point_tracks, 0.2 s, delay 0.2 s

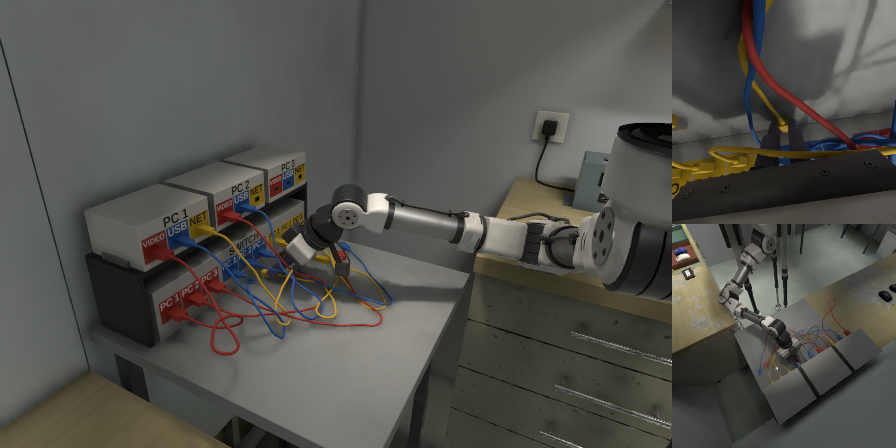R -125 94 920, -67 56 49, -31 39 -87, 13. Base. Camera 502, 3 -90 -43
0: (311.8, 236.7, 0.861)
1: (278.1, 264.6, 0.934)
2: (271.3, 272.2, 0.906)
base: (0.000, 0.000, 0.000)

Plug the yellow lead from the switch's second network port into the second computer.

0: (330.9, 204.1, 0.823)
1: (293.7, 236.3, 0.894)
2: (289.3, 240.6, 0.876)
